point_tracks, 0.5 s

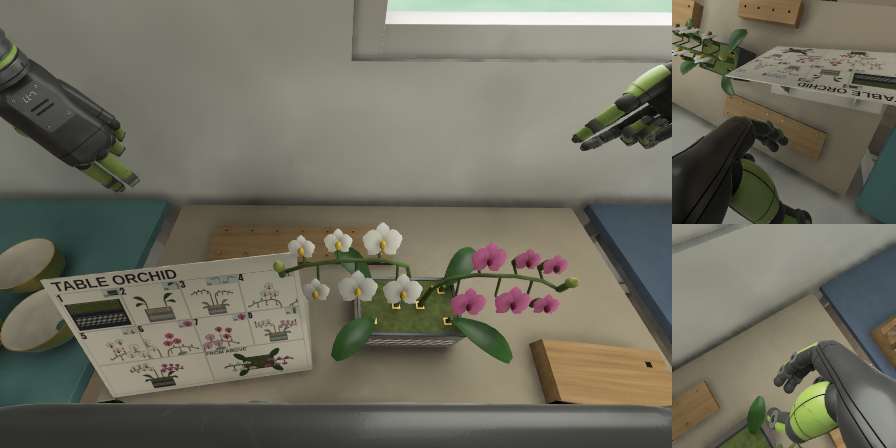R 366 -128 398, -55 50 67, 74 -7 66, 25, tips 15 27 124, 23 67 125, 6 67 125, -10 40 66, -21 39 60. L -354 -93 394, -41 9 91, -73 -63 -27, 80, tips 15 1 124, 24 -94 125, 6 -94 125, -10 -40 66, -21 -39 60. Base. Head 0 54. Camera 684, 0 -58 -81
0: (705.7, 61.9, 0.317)
1: (583.4, 133.0, 0.383)
2: (587.4, 137.4, 0.413)
3: (0.015, 0.027, 0.124)
4: (0.023, 0.067, 0.125)
5: (0.006, 0.067, 0.125)
6: (-0.010, 0.040, 0.066)
7: (-0.021, 0.039, 0.060)
10: (43.8, 123.9, 0.285)
11: (55.9, 134.0, 0.381)
12: (123.2, 181.7, 0.408)
13: (0.015, 0.001, 0.124)
14: (0.024, -0.094, 0.125)
15: (0.006, -0.094, 0.125)
16: (-0.010, -0.040, 0.066)
17: (-0.021, -0.039, 0.060)
base: (0.000, 0.000, 0.000)
head: (0.002, 0.948)

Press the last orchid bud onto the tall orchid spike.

0: (705.3, 61.8, 0.317)
1: (583.1, 132.8, 0.383)
2: (587.2, 137.3, 0.413)
5: (0.006, 0.066, 0.125)
6: (-0.010, 0.041, 0.066)
7: (-0.021, 0.039, 0.059)
10: (4.0, 98.9, 0.305)
11: (-1.9, 112.3, 0.383)
12: (79.6, 156.3, 0.427)
14: (0.024, -0.095, 0.125)
16: (-0.010, -0.040, 0.065)
